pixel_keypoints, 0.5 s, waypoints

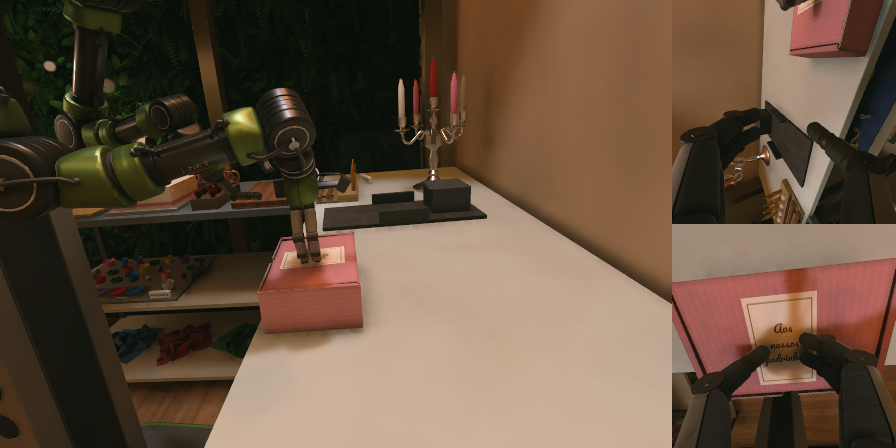R -45 45 654, 12 94 31, -1 31 -95, 32, tips 0 -24 146, 12 25 147, -12 25 147. L -174 -98 830, 93 36 9, -37 88 29, 50, tips 0 34 146, 12 -33 147, -12 -33 147. Base. Camera 331, -8 -95 -31

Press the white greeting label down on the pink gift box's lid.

R447433494459521499456539490t500500500i500500500m500500500 L377402535422449535431404532t500502500i500498500m500498500 B500500500
